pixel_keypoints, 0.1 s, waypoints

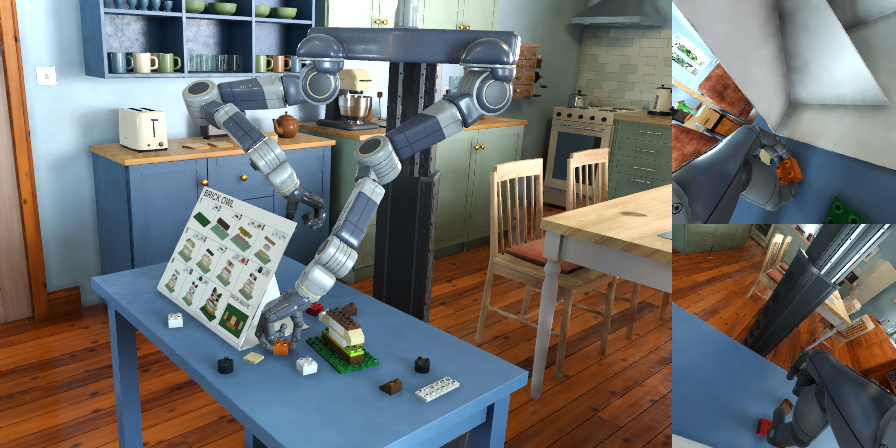R -80 23 1531, -3 96 28, 83 -13 55, 26, tips 16 19 107, 16 76 108, 6 44 74, -10 40 66, -21 39 60. L -119 259 1325, -2 96 28, 100 2 1, 28, tips 14 -25 125, 24 -68 126, 7 -68 126, -10 -40 66, -21 -39 60. Base. Camera 641, 3 -96 -28

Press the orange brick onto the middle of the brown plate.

R468443499458514498476510501t500499500i499500500m500500500r500500499l500500500 L446600499453677500437676500t501493498i499504498m500503498r500500500l500500499 B500500500
